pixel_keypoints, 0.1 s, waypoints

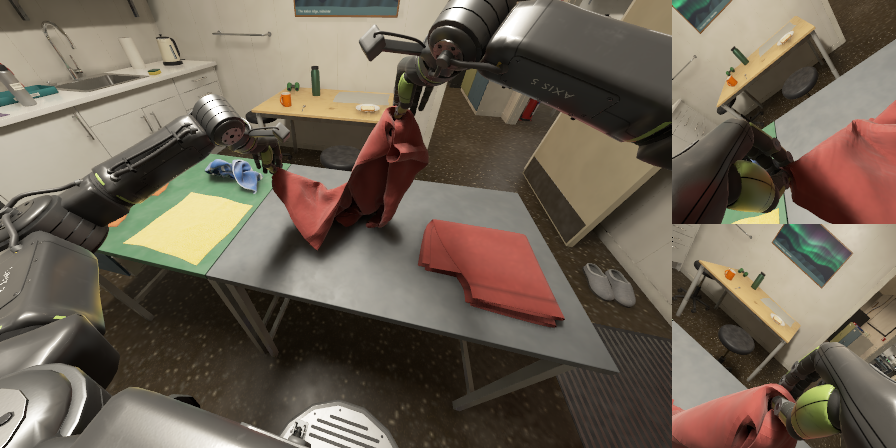R 132 -229 466, 1 43 91, 1 -91 43, 0, tips 18 47 121, 19 61 126, 4 57 125, -13 51 121, -28 53 109. L -167 -142 607, 3 61 80, -15 79 -60, 0, tips 13 -52 119, 24 -58 127, 3 -55 125, -12 -49 122, -28 -51 110. Base. Head 15 44. Camera 1332, 0 -72 -69

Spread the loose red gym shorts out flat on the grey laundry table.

R591207436569322452568311453t503529482i501474488m500488494r500500500l500500500 L412304396428384413430377415t507475483i495527488m501511494r500499500l500499500
